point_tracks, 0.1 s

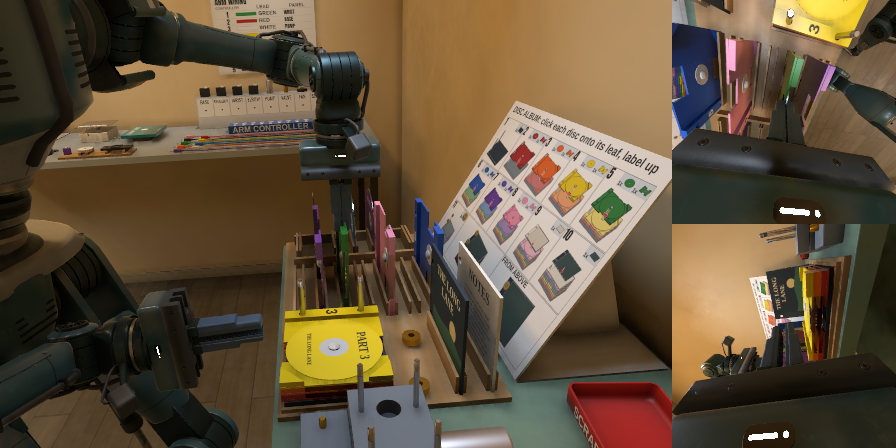R -100 125 595, 99 -13 4, 11 94 31, 5. L 8 -4 738, 3 92 39, -100 6 -5, 0. Base. Camera 421, -5 -92 -39
0: (151.2, 341.5, 0.590)
1: (250.1, 317.8, 0.591)
2: (253.6, 336.4, 0.599)
10: (337.9, 141.1, 0.692)
11: (333.7, 221.0, 0.738)
12: (347.2, 220.2, 0.739)
base: (0.000, 0.000, 0.000)

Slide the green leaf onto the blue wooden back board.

0: (141.8, 342.3, 0.572)
1: (233.5, 288.0, 0.578)
2: (246.3, 319.7, 0.581)
10: (334.2, 114.6, 0.678)
11: (331.5, 197.6, 0.724)
12: (345.2, 196.6, 0.725)
